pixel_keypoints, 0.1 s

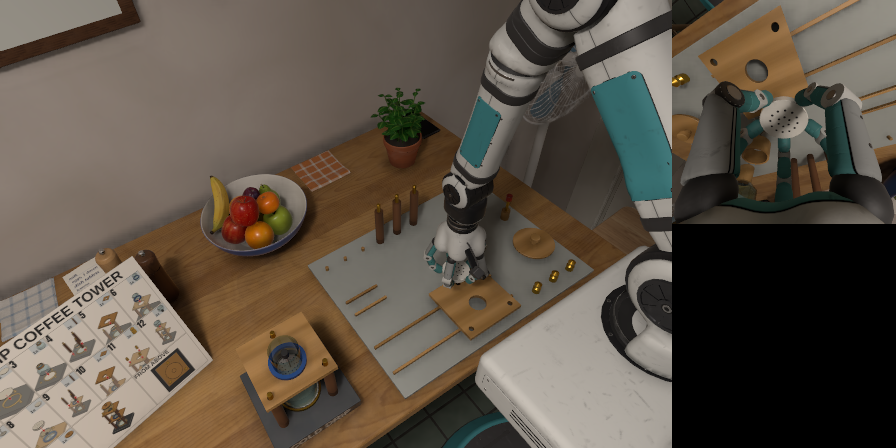R 262 99 1005, 11 67 73, -68 -49 55, 53, tips 0 -35 146, 33 -11 146, 20 27 146, -20 28 146, -33 -11 146. Base. Camera 949, -10 -67 -73

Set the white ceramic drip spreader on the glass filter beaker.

R604521471612588477590565470t500509496i486505495m492488495r508489495l512504495 B500500500
